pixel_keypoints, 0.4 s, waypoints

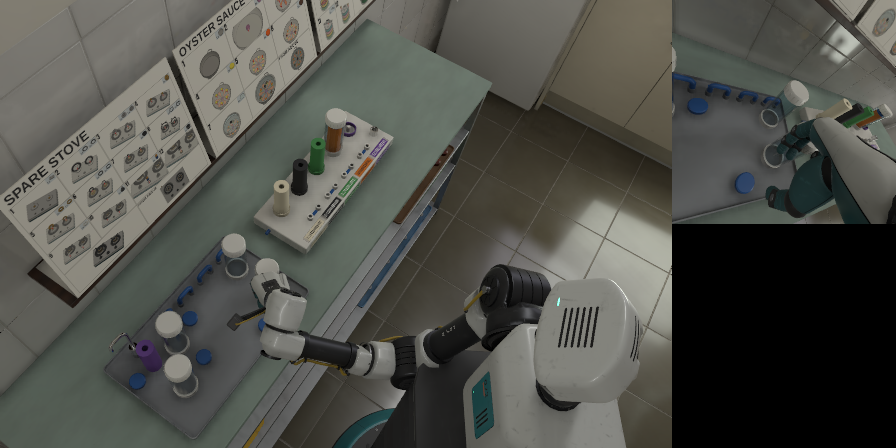R -166 186 1431, -7 50 86, -37 -81 45, 43, tips 15 18 124, 24 76 125, 6 76 125, -10 40 66, -21 39 59. Base. Camera 1485, 8 -51 -86

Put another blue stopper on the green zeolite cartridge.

R428611560434660555425622556t500498500i500500500m500500500r500500501l500500501 B500500500
